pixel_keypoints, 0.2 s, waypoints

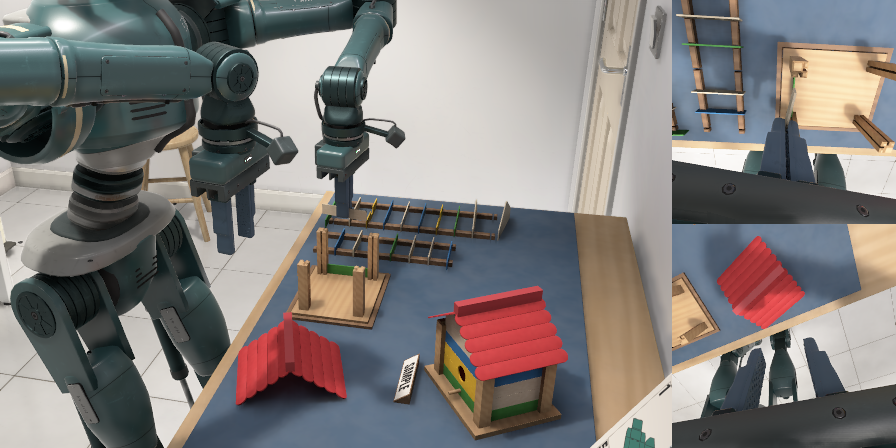R -126 15 959, 1 90 44, -39 41 -82, 40. L 14 -25 1270, 1 90 44, -40 41 -82, 1. Base. Camera 1513, -1 -90 -44

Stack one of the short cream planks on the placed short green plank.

R392382500 L510392495509496496511491493 B500500500
